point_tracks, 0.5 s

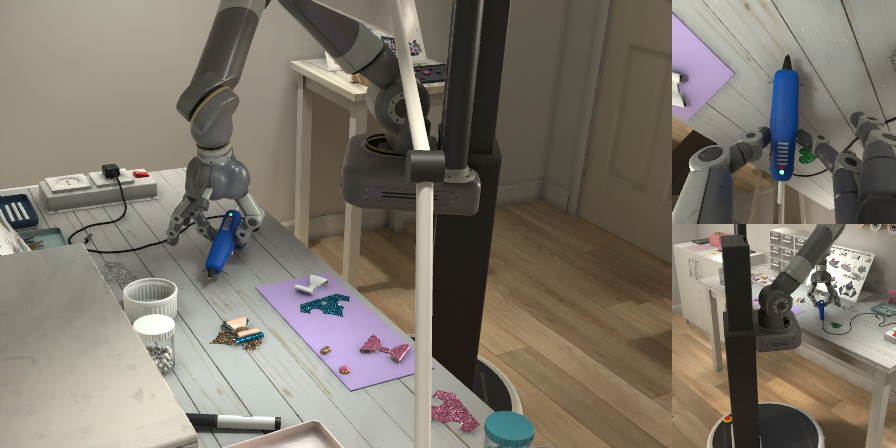R -204 17 1598, 3 78 63, -97 -13 20, 28, tips 0 -28 175, 30 95 176, 0 24 177, -30 95 176. Base. Camera 1478, 4 -92 -39
0: (217.7, 179.9, 1.523)
1: (237.4, 233.9, 1.594)
2: (212.8, 230.5, 1.603)
3: (0.000, -0.028, 0.175)
4: (0.030, 0.095, 0.176)
5: (0.000, 0.024, 0.177)
6: (-0.030, 0.095, 0.176)
base: (0.000, 0.000, 0.000)

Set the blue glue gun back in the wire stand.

0: (218.1, 186.0, 1.528)
1: (233.7, 239.1, 1.600)
2: (216.6, 236.7, 1.606)
3: (0.000, -0.016, 0.171)
5: (0.000, 0.007, 0.171)
